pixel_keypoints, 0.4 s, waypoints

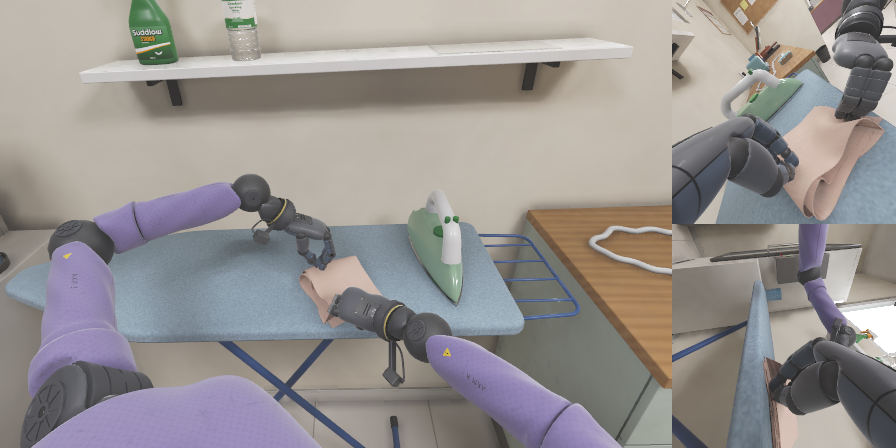R 20 164 741, -11 16 98, -89 -46 -3, 0, tips 17 37 105, 26 42 107, 7 43 107. L -35 78 812, 14 84 53, -98 20 -7, 0, tips 17 -37 103, 26 -44 107, 7 -44 107. Camera 1420, -5 -86 -51

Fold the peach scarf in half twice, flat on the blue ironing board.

R520636503514633502505626502t501510496i500491496m500495497 L469491524474564522484561522t502481492i500515491m500510495
